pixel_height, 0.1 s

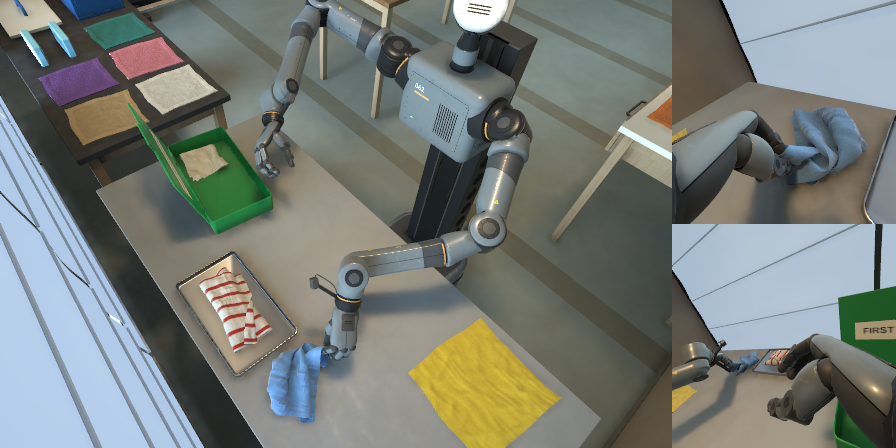R -131 880 872, 53 57 -63, -73 -9 -68, 40, tips 17 19 124, 26 75 124, 6 75 124, -15 75 121. L 4 1050 396, -34 94 -8, -18 2 98, 0, tips 14 -42 124, 24 -49 125, 6 -50 125, -13 -48 121. Base. Camera 1106, 2 80 60, 100 -3 0

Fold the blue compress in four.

R282166226500500500501t500500500i500500500m500500500r500500500 L326345084498504496500t509461478i498523488m500514492r500500500 B500500500
